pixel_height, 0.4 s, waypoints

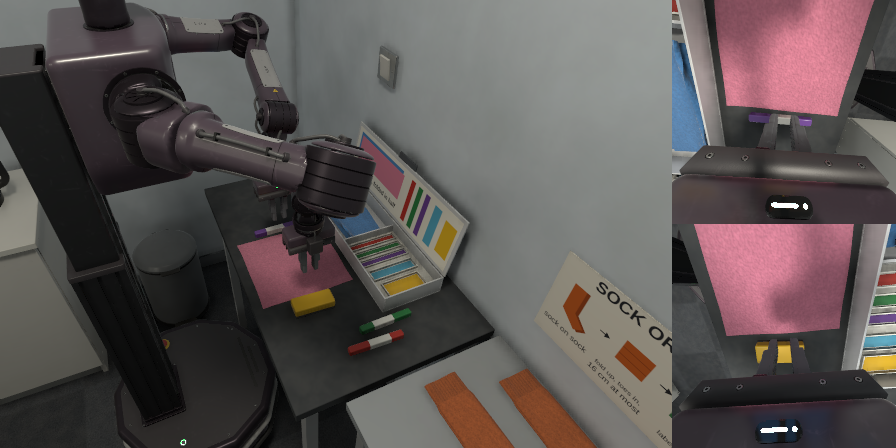R -44 756 728, 0 100 0, 90 0 43, 17. L -135 755 916, 0 100 0, -90 0 -43, 17. Base. Camera 847, 2 65 76, 100 -3 0

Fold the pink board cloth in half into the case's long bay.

R308265086500500500500 L278214088500500500500
